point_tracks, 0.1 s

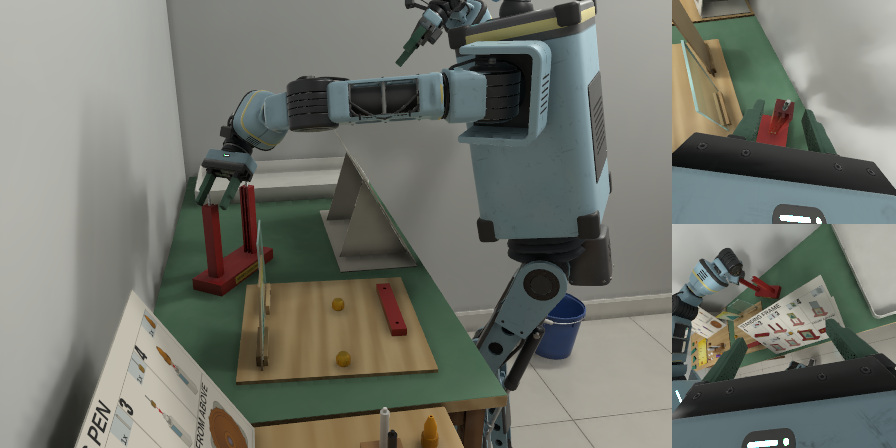R 188 -466 1628, -62 78 -9, -7 6 100, 110. L -273 -50 1310, -32 87 -38, -90 -16 41, 54. Base. Camera 652, -1 -93 -38
0: (430.0, 20.7, 1.639)
1: (408.0, 44.7, 1.564)
2: (399.2, 61.1, 1.693)
10: (232.7, 155.7, 1.356)
11: (198.2, 198.2, 1.325)
12: (225.3, 202.9, 1.295)
base: (0.000, 0.000, 0.000)

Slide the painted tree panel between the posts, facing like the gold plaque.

0: (430.1, 20.8, 1.640)
1: (408.1, 44.7, 1.564)
2: (399.3, 61.2, 1.693)
10: (233.7, 143.6, 1.347)
11: (199.7, 186.5, 1.318)
12: (227.1, 191.0, 1.289)
